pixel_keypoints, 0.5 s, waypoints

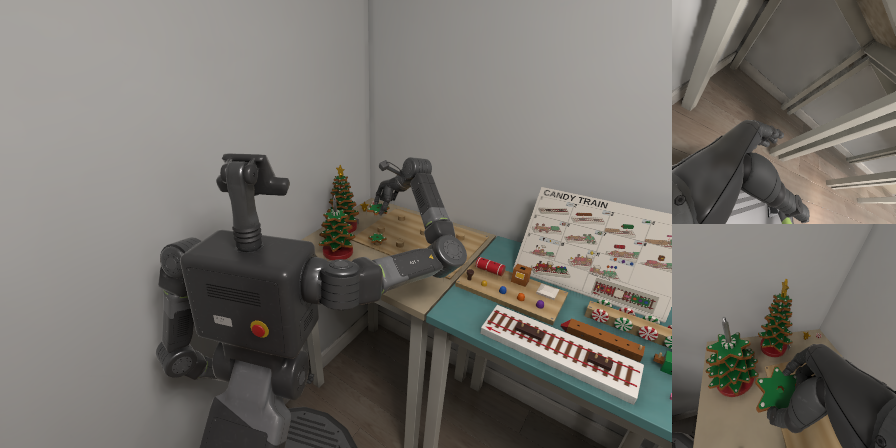R 153 -60 1338, -35 85 39, -19 -47 86, 32, tips 15 14 124, 15 76 125, 6 45 63, -10 41 57, -22 41 51. L -120 589 1372, 86 39 -33, -41 15 -90, 96, tips 15 12 123, 21 -106 124, 4 -106 125, -13 -107 122, -28 -104 102. Base. Camera 1670, -6 -87 -49

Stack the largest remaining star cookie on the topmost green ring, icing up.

R524401500513450503510445493t502523496i503478495m500500500r500502499l500501499 L440713500 B500500500
